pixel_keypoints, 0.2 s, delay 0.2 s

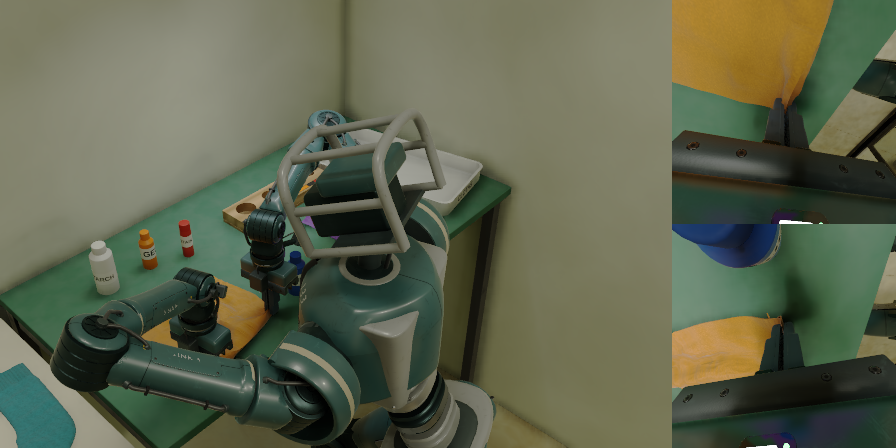R -135 173 1538, 0 81 59, 84 32 -44, 2. L -246 278 1396, 0 81 59, 84 33 -44, 2. Base. Camera 1073, -1 -81 -59

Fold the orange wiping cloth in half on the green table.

R432556500430619501441625499 L363648500375721499365713501 B500500500
